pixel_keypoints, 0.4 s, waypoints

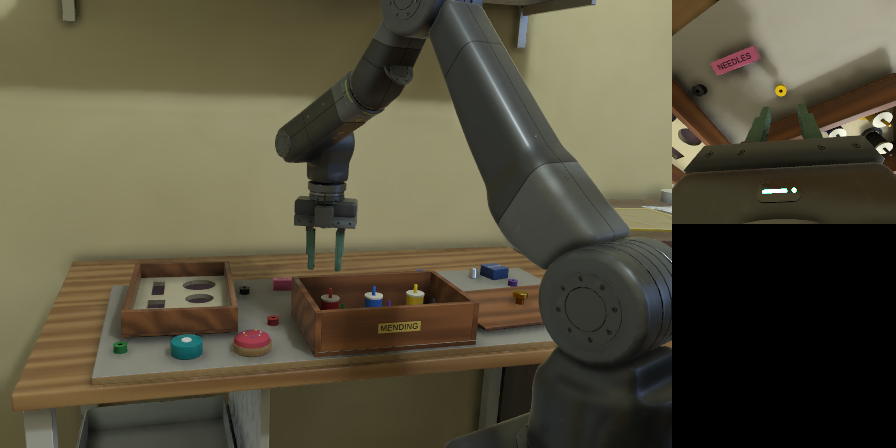R -21 73 1169, -4 98 22, 99 6 -9, 39. Base. Camera 421, 4 -97 -22

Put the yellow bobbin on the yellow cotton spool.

R489470513471561513501564513 B500500500
